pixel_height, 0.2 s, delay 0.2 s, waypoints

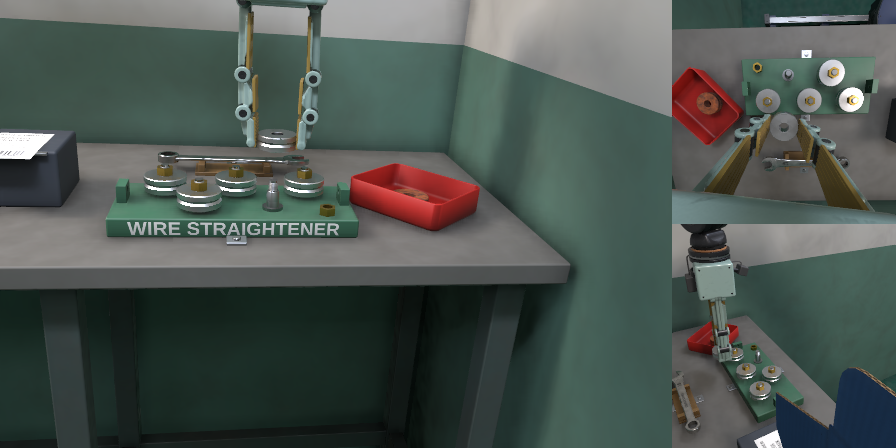R -65 203 838, 1 100 0, -100 1 0, 53. Camera 307, 3 37 93, 100 -7 0

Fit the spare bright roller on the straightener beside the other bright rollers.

R274145104499475501492
